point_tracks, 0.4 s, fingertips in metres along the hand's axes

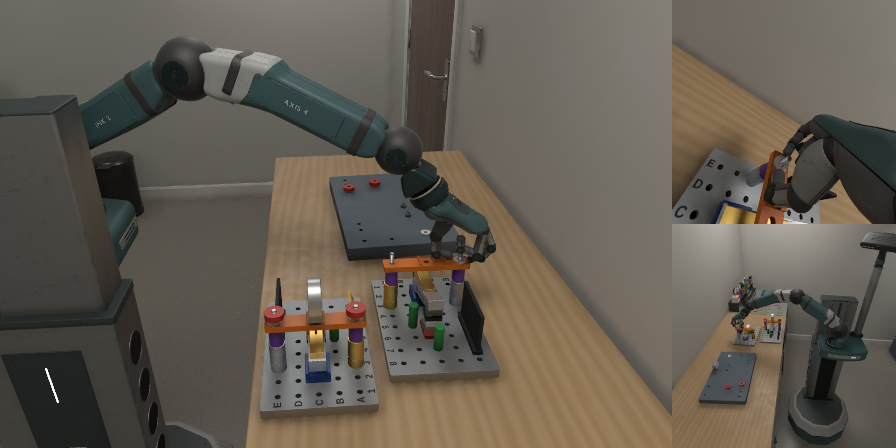R 216 69 921, 2 87 48, 98 9 -20, 14, tips 18 26 107, 18 66 108, 6 44 65. Base. Camera 596, -2 -89 -46
0: (466.0, 200.6, 0.863)
1: (449.2, 261.3, 0.925)
2: (469.0, 263.4, 0.918)
3 thumb: (0.018, 0.026, 0.107)
4 index: (0.018, 0.066, 0.108)
5 middle: (0.006, 0.044, 0.065)
base: (0.000, 0.000, 0.000)

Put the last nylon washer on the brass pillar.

0: (465.9, 199.0, 0.863)
1: (448.1, 259.7, 0.924)
2: (470.0, 262.0, 0.917)
3 thumb: (0.017, 0.024, 0.107)
4 index: (0.017, 0.069, 0.108)
5 middle: (0.006, 0.044, 0.074)
